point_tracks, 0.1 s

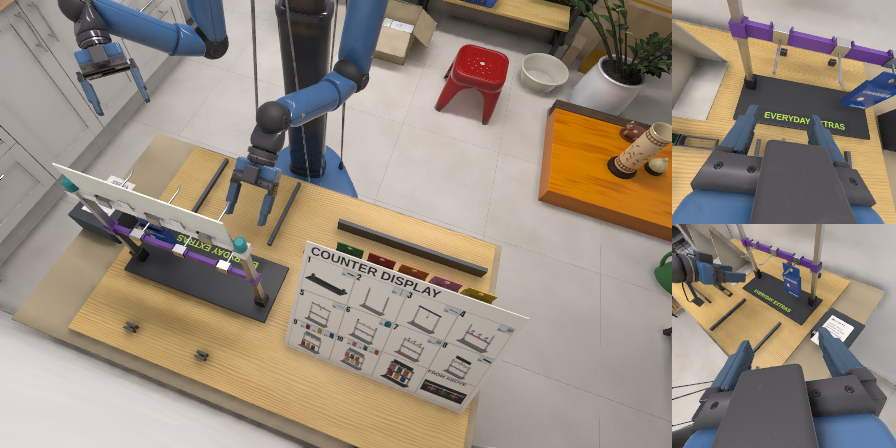R -496 -281 865, 35 92 16, -89 38 -26, 94. L -206 -22 855, -31 94 16, -94 -33 11, 72. Base. Camera 1763, 5 -48 -88
0: (98.1, 50.4, 0.846)
1: (146.4, 94.8, 0.880)
2: (95.4, 109.3, 0.850)
10: (259.4, 163.2, 0.835)
11: (226.9, 207.1, 0.860)
12: (263.3, 220.1, 0.849)
base: (0.000, 0.000, 0.000)

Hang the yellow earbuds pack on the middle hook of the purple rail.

0: (98.2, 50.5, 0.846)
1: (146.5, 94.9, 0.880)
2: (95.5, 109.4, 0.850)
10: (282.8, 166.9, 0.836)
11: (249.9, 211.0, 0.860)
12: (286.7, 223.8, 0.850)
